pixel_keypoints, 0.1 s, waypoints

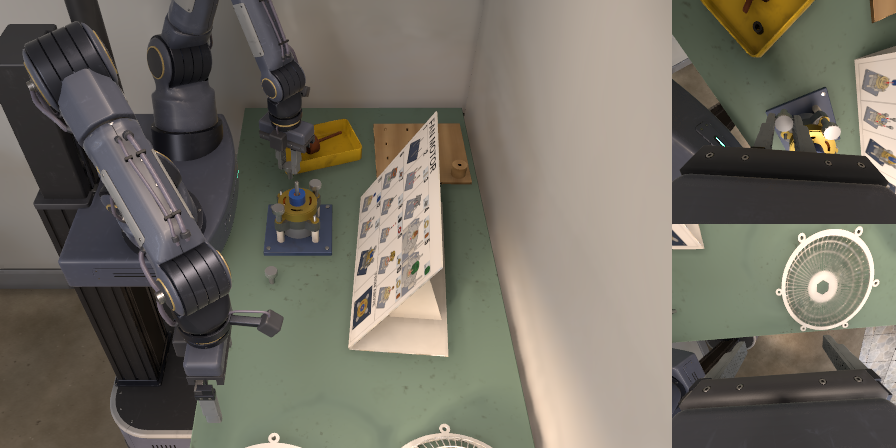R -168 219 936, 0 69 73, 0 73 -69, 110. L -104 -130 1451, 0 69 73, 88 34 -32, 24. Base. Camera 1086, 0 -69 -73

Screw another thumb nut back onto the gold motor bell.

R371655500388669500377788500 L448347493455413497446411489 B500500500
